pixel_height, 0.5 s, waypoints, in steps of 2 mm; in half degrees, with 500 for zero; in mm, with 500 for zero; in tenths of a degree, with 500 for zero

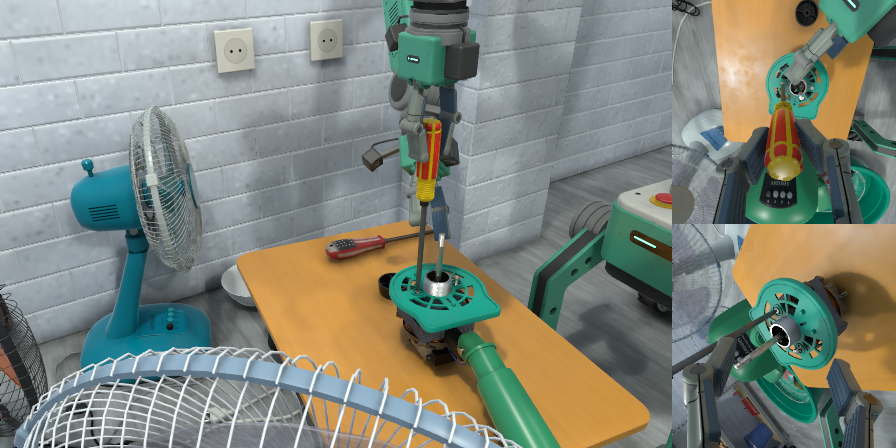R 132 378 710, 3 71 -70, 49 60 63, 80. L 111 236 645, 1 100 0, 77 0 63, 24. Base. Camera 788, 0 46 89, 100 0 0

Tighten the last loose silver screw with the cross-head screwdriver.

R429226205500500500500 L427149274499639499476 B500500500
